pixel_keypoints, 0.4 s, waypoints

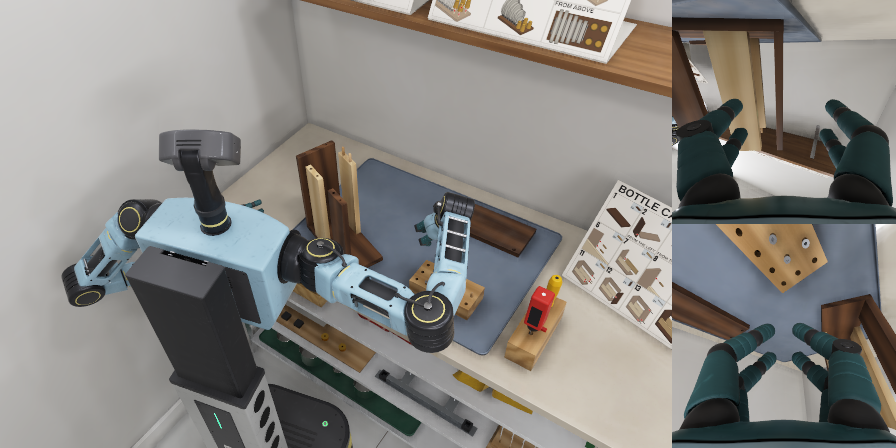R 253 28 1513, -8 28 96, -97 22 -14, 17, tips 18 -17 131, 19 17 131, -19 17 131, -19 -17 131. L -205 -20 1706, 85 -42 32, -52 -57 63, 86, tips 19 51 131, 19 -51 131, -19 -51 131, -19 51 131. Base. Camera 1291, -8 -70 -71

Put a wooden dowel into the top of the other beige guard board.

R644570492639581492627584495t500500501i500500500m500500500r500500500 L393514500421473502439505498t500500500i500500500m500499500r500500500 B500500500
